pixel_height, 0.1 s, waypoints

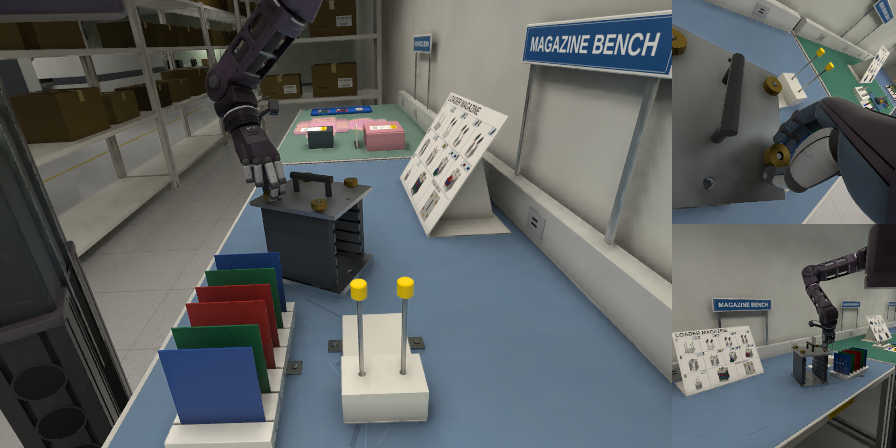R -129 232 635, 0 100 0, 54 0 -84, 25, tips 13 21 105, 20 59 105, 5 58 105, -8 33 55, -18 33 50. Base. Camera 415, -2 43 90, 100 6 0

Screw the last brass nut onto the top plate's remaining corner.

R269191183500517500497t500500499i500496500m500499500r500500499l500500499 B500500500
